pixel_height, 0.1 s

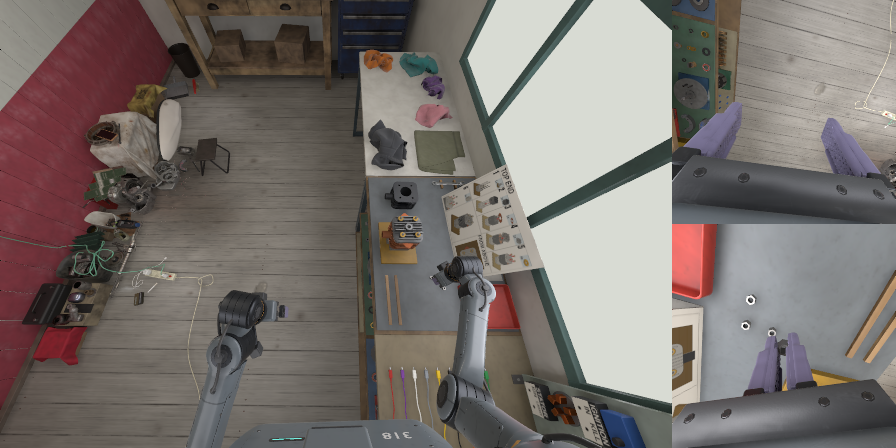R 403 897 154, 0 100 -1, -89 -1 -45, 12. L -203 720 26, 0 100 0, -100 0 -3, 94. Base. Head -2 66. Camera 1008, 0 92 40, 100 0 0

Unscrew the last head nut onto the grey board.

R435284062501537499488 L267312288 B500500500
